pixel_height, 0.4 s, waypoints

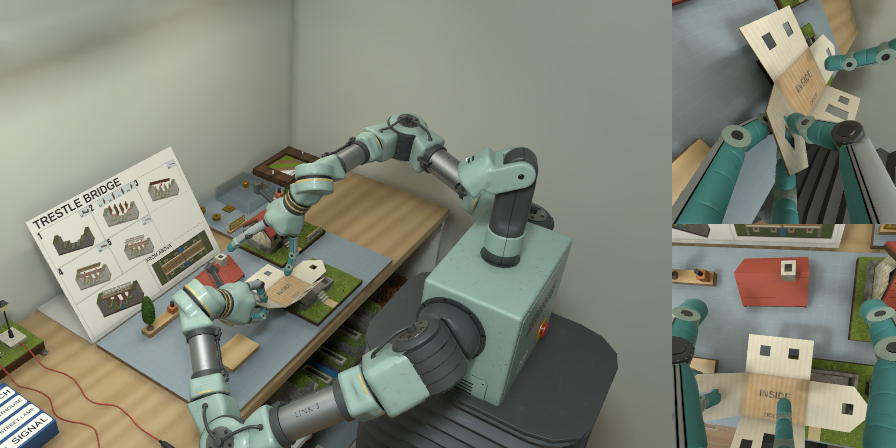R -117 977 1296, -48 87 15, 78 33 54, 142, tips 0 -82 147, 71 41 147, -71 41 147. L -110 1036 1163, 45 58 68, 33 -82 47, 0, tips 0 11 146, 5 -1 147, -6 -1 147. Base. Camera 1134, 3 57 82, 100 -5 0

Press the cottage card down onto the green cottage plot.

R277248116511483497500t500500500m500500500 L281294072501500500504t500489494i482509488m518508488 B500500500
